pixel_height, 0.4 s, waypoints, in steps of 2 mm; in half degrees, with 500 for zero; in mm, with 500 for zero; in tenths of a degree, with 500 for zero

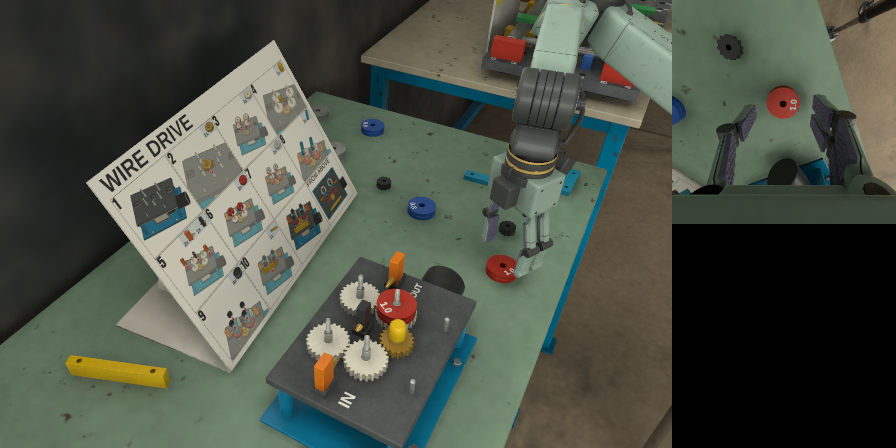R 254 593 646, 0 100 0, 52 0 -85, 69. Base. Camera 1467, 0 65 76, 100 0 0

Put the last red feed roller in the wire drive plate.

R502261420499500500500 B500500500
